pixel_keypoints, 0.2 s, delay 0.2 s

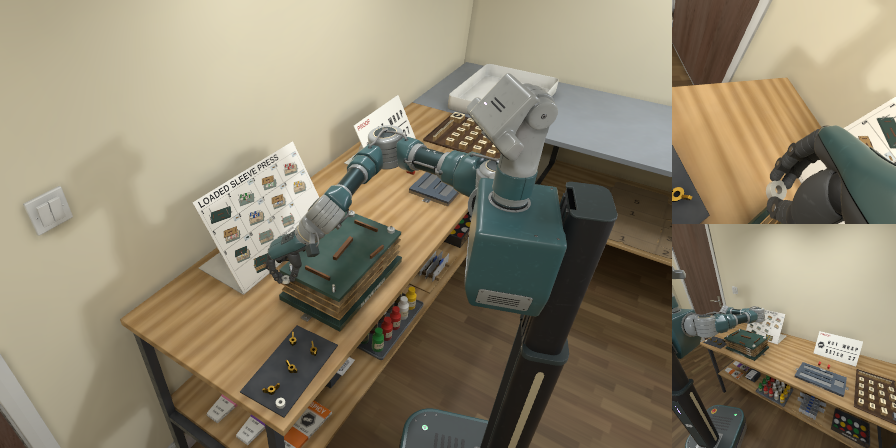R -130 135 1306, 0 79 61, -100 -5 7, 13, tips 14 31 125, 24 58 126, 7 60 126, -10 42 57, -22 41 51. Base. Camera 1062, 0 -79 -61

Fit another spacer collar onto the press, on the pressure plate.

R451488528457544527449542527t501515496i498493498m500492497r499501500l500501500 B500500500
